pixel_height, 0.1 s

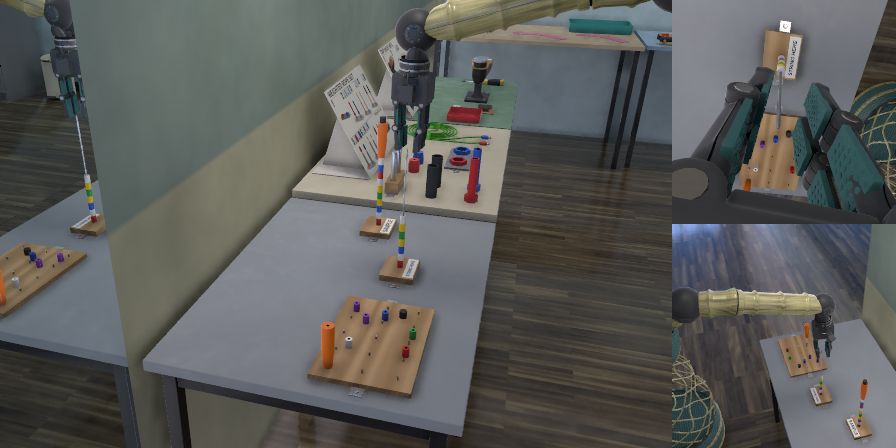R 165 437 1341, 0 100 0, 90 0 -43, 28. Camera 744, 0 43 90, 100 -1 0

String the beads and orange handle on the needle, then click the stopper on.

R410132331500500500502
